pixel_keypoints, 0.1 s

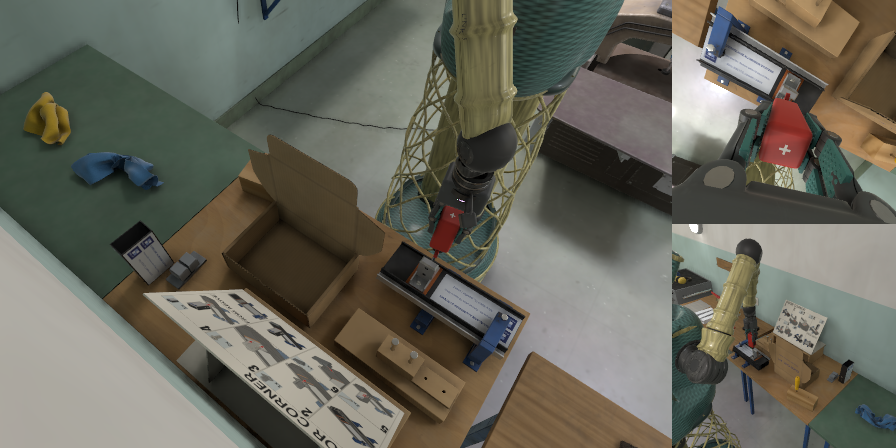R 224 0 844, -2 53 85, -91 -37 20, 42. Base. Camera 988, 0 -54 -84

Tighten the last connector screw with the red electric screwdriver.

R627447507623508507598494505 B500500500
